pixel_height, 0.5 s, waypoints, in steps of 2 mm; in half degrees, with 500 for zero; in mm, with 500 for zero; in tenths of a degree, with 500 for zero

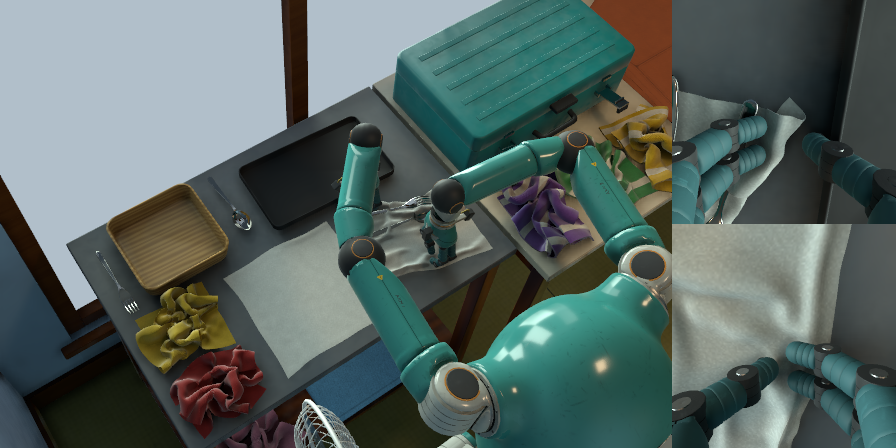R 265 1670 948, 0 100 -2, 52 -2 -85, 5, tips 0 -13 144, 12 10 145, -12 10 146. L 97 1663 1088, 1 100 -2, -52 2 85, 25, tips 0 22 145, 12 -20 147, -12 -21 147. Base. Camera 2466, 2 85 52, 100 -2 0

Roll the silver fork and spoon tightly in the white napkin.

R434255394499500499504t500498501i500502501m500502500 L361198407500501500505t500502500i500497500m500497500 B500500500
